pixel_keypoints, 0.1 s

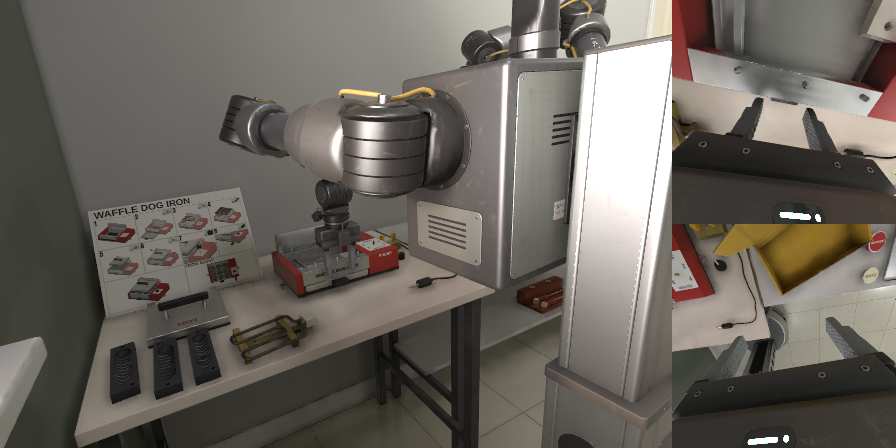R 396 -201 1082, 9 96 27, 87 -21 45, 110. L 13 119 991, 9 96 28, 90 -20 39, 56. Base. Camera 452, -9 -96 -27

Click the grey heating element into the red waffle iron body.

R635332500 L497490476515552472488561479 B500500500
